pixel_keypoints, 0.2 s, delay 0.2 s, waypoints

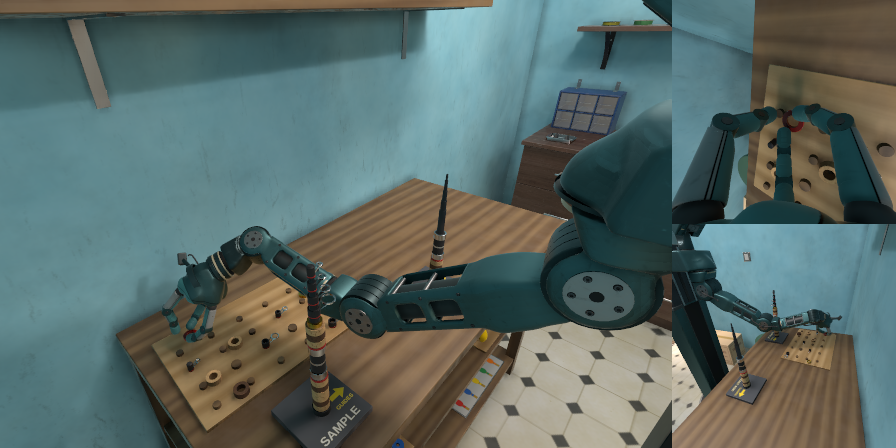R -319 223 781, -44 86 28, 83 26 50, 23, tips 0 -19 152, 18 10 153, -17 10 153. Base. Camera 625, -3 -87 -49

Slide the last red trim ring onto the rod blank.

R383562526356627531370629521t500501500i494497498m505497497 B500500500
